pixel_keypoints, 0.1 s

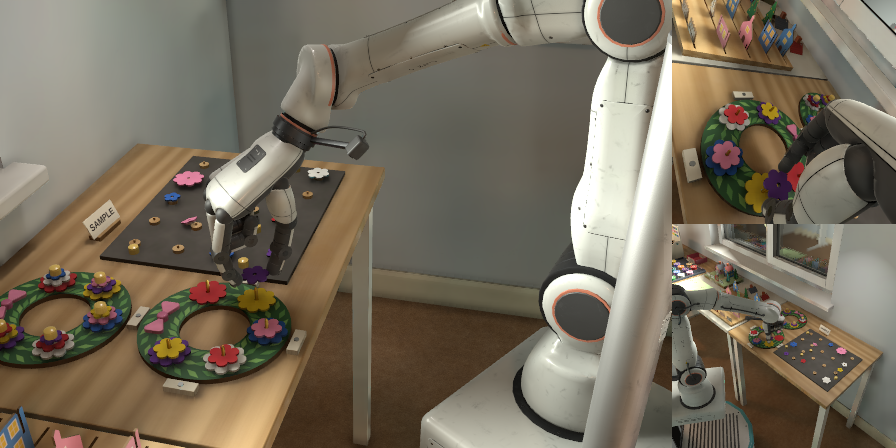R -116 64 1092, 2 86 52, -89 25 -38, 20, tips 21 38 177, 21 97 178, 9 62 99, -14 58 88, -31 56 80. Base. Camera 683, -2 -86 -52

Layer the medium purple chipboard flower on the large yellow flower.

R413465502427570499411576504t501503499i500497500m500500501r500500500l500500500 B500500500
